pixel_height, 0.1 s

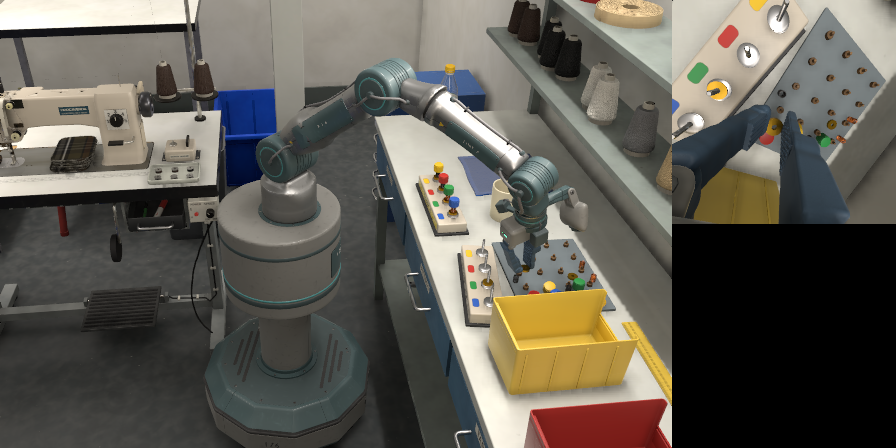R 422 935 1230, 15 97 22, 91 -22 36, 18. Camera 1025, 0 56 83, 100 0 0

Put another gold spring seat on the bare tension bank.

R509266102500504500495
